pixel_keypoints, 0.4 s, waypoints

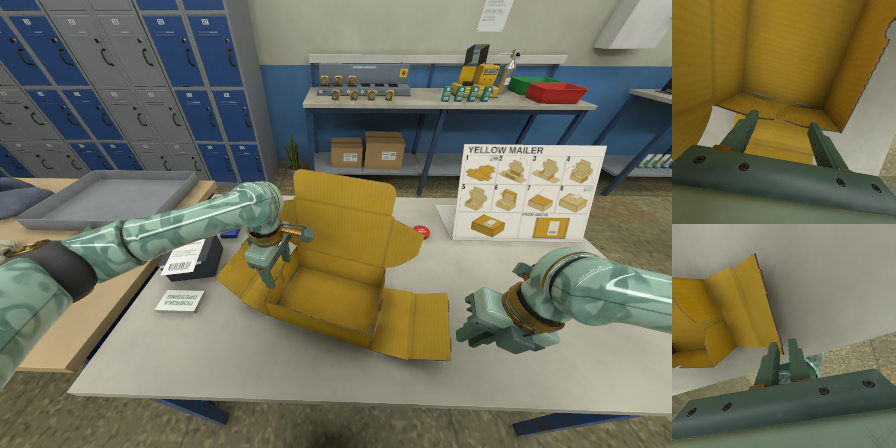R 249 213 421, -24 67 70, 92 39 -5, 14. L -141 113 550, 1 72 69, -31 66 -69, 70. Base. Head 5 43. Camera 1324, 0 -74 -67

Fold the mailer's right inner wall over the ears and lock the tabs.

R674667611610684580632701588 L434523525433596514451551523 B500500500
